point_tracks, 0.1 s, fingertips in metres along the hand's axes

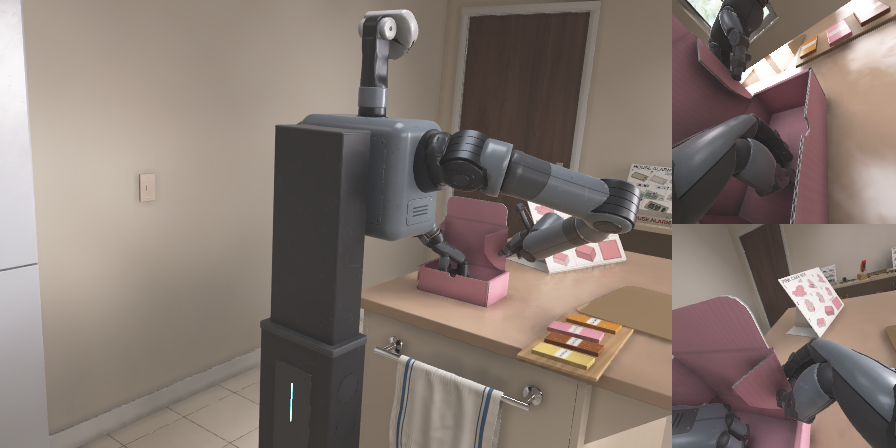R 476 80 1722, -63 48 61, 63 -13 76, 7, tips 15 40 120, 25 62 124, 6 64 123, -14 42 56. L 337 180 1762, -5 98 22, -100 -5 2, 9, tips 18 -35 123, 25 -61 125, 6 -60 125, -13 -41 67. Base. Camera 557, 5 -98 -22
0: (536.9, 231.0, 1.650)
1: (499.8, 251.7, 1.712)
2: (503.7, 250.1, 1.733)
3 thumb: (0.015, 0.040, 0.120)
4 index: (0.025, 0.062, 0.124)
5 middle: (0.006, 0.064, 0.123)
6 ring: (-0.014, 0.042, 0.056)
10: (453.9, 244.8, 1.736)
11: (445.4, 284.3, 1.762)
12: (455.3, 284.8, 1.762)
13 thumb: (0.018, -0.035, 0.123)
14 index: (0.025, -0.061, 0.125)
15 middle: (0.006, -0.060, 0.125)
16 ring: (-0.013, -0.041, 0.067)
base: (0.000, 0.000, 0.000)

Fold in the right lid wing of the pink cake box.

0: (537.8, 232.2, 1.645)
1: (499.1, 253.5, 1.700)
2: (506.0, 250.7, 1.736)
3 thumb: (0.017, 0.026, 0.123)
4 index: (0.026, 0.068, 0.124)
5 middle: (0.006, 0.069, 0.123)
6 ring: (-0.014, 0.041, 0.061)
10: (453.4, 248.8, 1.738)
11: (444.9, 288.2, 1.764)
12: (453.8, 288.8, 1.763)
13 thumb: (0.019, -0.038, 0.122)
base: (0.000, 0.000, -0.001)
